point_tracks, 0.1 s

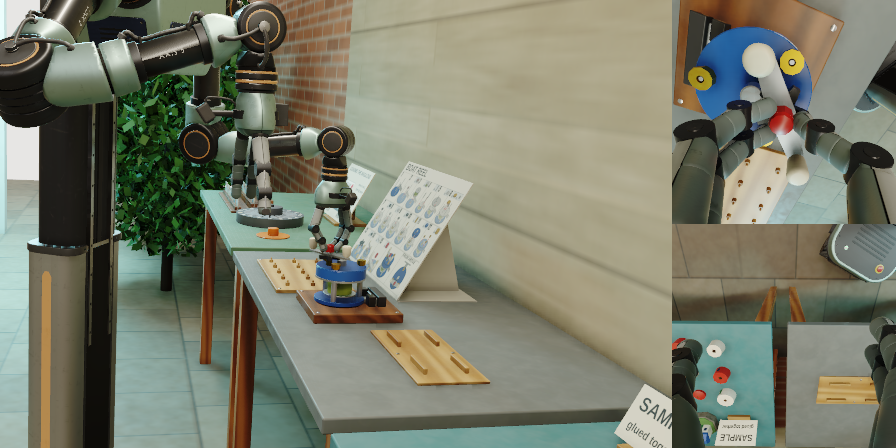R -118 -40 1146, -4 98 17, -30 -18 94, 126, tips 0 -75 146, 12 74 147, -12 74 147. L -14 47 1807, -7 98 18, -85 3 -52, 11, tips 0 15 146, 12 -14 146, -12 -13 147. Base. Camera 519, 7 -98 -18
0: (254.8, 110.7, 1.125)
1: (263.4, 202.8, 1.077)
2: (242.9, 188.0, 1.214)
3: (0.000, -0.075, 0.146)
4: (0.012, 0.074, 0.147)
5: (-0.012, 0.074, 0.147)
10: (332.3, 191.1, 1.786)
11: (322.7, 243.9, 1.799)
12: (334.5, 243.3, 1.815)
13: (0.000, 0.015, 0.146)
14: (0.012, -0.014, 0.146)
15: (-0.012, -0.013, 0.147)
base: (0.000, 0.000, 0.000)

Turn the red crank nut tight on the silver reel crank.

0: (254.9, 110.6, 1.125)
1: (263.4, 202.7, 1.077)
2: (243.0, 187.9, 1.215)
10: (332.3, 190.8, 1.786)
11: (324.3, 243.1, 1.806)
12: (333.0, 243.4, 1.809)
13: (0.000, 0.008, 0.143)
14: (0.012, -0.009, 0.144)
15: (-0.012, -0.008, 0.145)
